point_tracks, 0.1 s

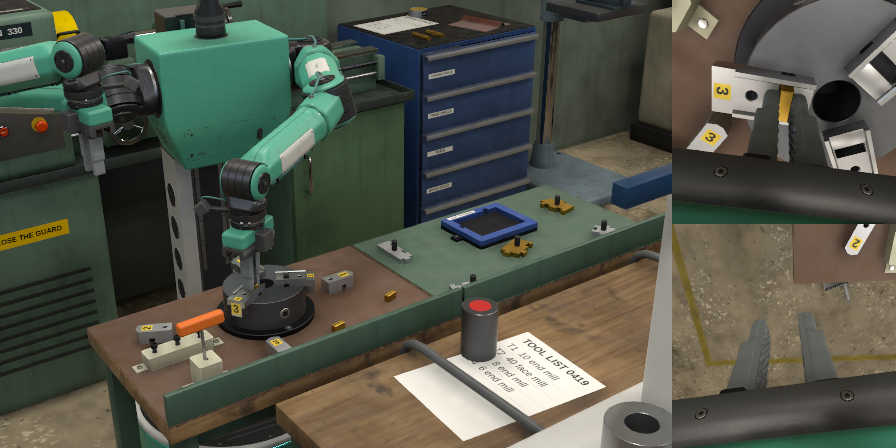R -449 -108 1757, 3 91 41, 66 29 -69, 23. L -161 110 1793, 1 91 41, 45 -37 81, 9. Camera 937, -3 -91 -42
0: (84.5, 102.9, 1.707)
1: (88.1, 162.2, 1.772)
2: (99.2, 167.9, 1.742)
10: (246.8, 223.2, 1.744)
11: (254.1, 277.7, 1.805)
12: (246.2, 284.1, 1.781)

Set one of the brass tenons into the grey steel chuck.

0: (84.7, 103.3, 1.706)
1: (88.2, 162.5, 1.770)
2: (99.4, 168.3, 1.741)
10: (247.3, 230.1, 1.750)
11: (253.8, 284.7, 1.808)
12: (248.3, 289.3, 1.792)
